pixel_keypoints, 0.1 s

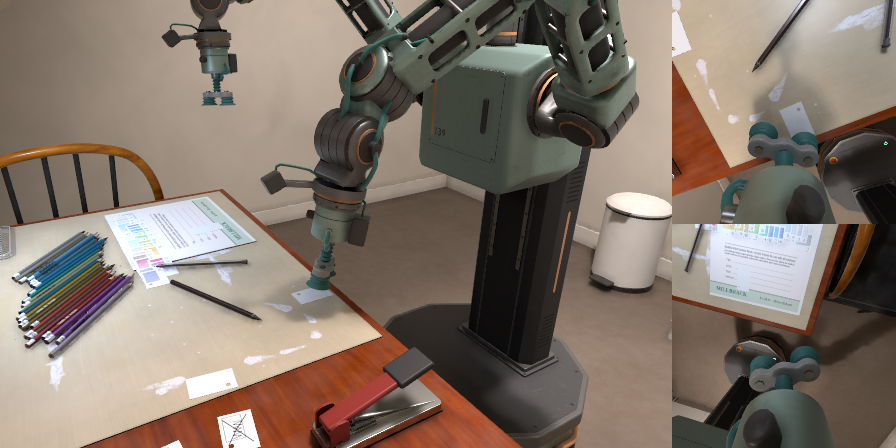R -231 -234 1012, 3 96 27, -85 -12 51, 40. L -20 74 697, -19 94 29, 14 -26 96, 40. Camera 381, 0 -92 -40

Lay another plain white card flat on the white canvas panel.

L485468491484578502477608505
